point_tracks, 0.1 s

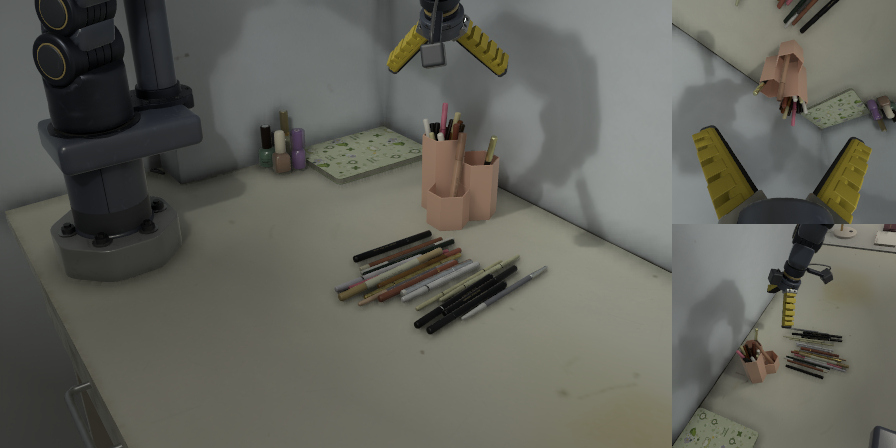R 136 -187 904, 20 61 77, -95 -9 31, 88. Camera 501, -4 -88 -47
0: (437.9, -15.3, 0.812)
1: (491.5, 70.2, 0.888)
2: (403.5, 67.9, 0.921)

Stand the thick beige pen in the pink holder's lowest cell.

0: (437.6, -17.5, 0.811)
1: (490.6, 68.5, 0.887)
2: (402.9, 65.9, 0.920)
